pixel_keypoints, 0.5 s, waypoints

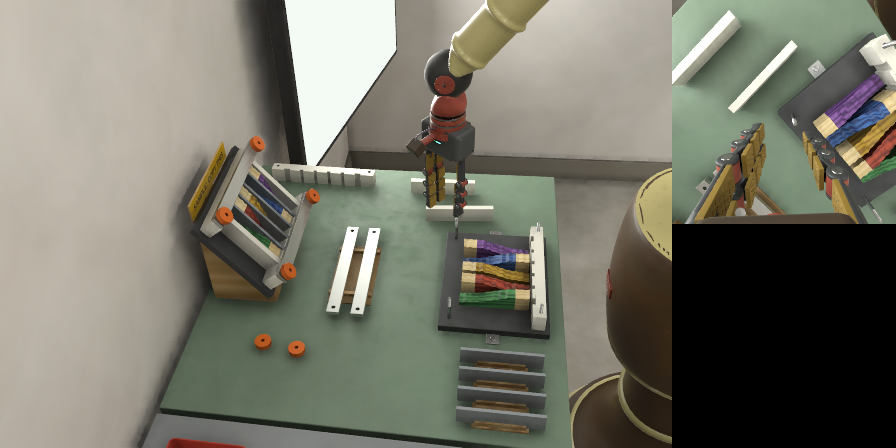R 217 -46 1424, 9 76 64, 66 44 -61, 45. Base. Camera 1022, -8 -76 -65

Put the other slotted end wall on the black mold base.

R535336584534395582540421578 B500500500
